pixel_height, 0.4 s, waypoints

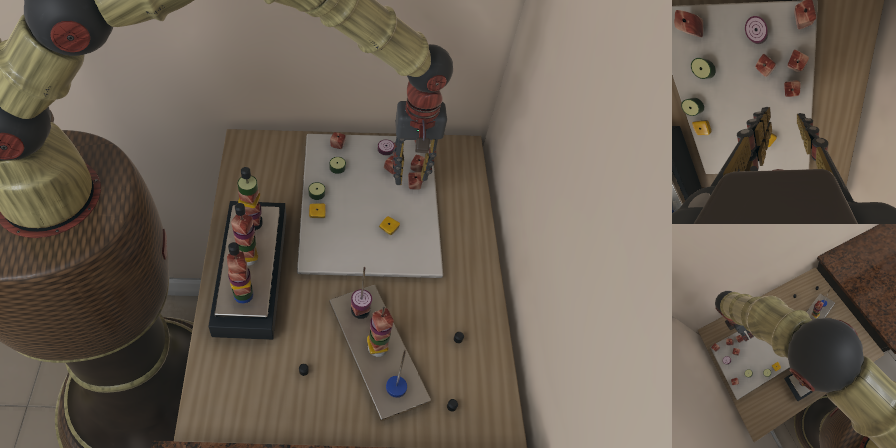R 173 1032 883, 0 100 0, 100 0 -1, 42. Base. Camera 1138, 1 81 58, 100 -1 0

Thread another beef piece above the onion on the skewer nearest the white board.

R417164077501499499500 B500500500
